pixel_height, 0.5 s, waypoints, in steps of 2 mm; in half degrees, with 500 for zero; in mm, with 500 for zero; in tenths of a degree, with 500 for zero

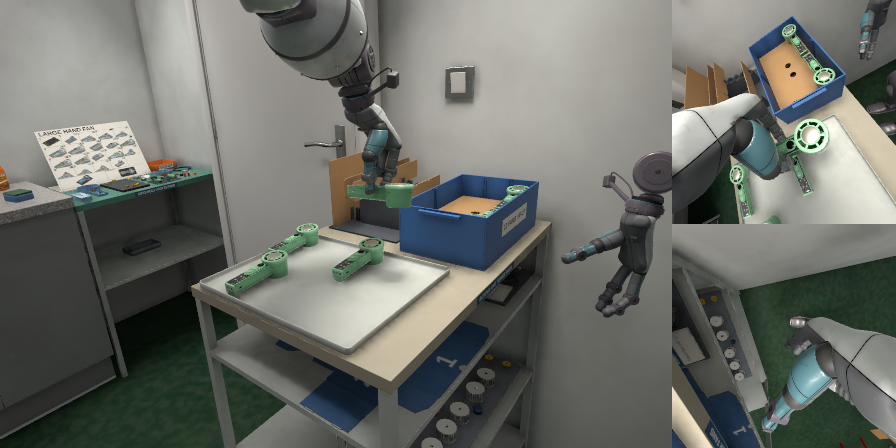R 504 448 810, -81 58 -11, 58 81 -9, 119, tips 21 -14 152, 30 130 154, 6 130 155. L 69 226 870, -19 94 -27, -57 -33 -75, 9, tips 21 -38 153, 24 -81 154, 9 -55 79. Base. Camera 1237, -2 33 94, 100 7 0

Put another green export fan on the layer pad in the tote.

R587281394500500500500t500500500i500500500m500500500 L403178505495574502491t501485496i502516495m500500500 B500500500
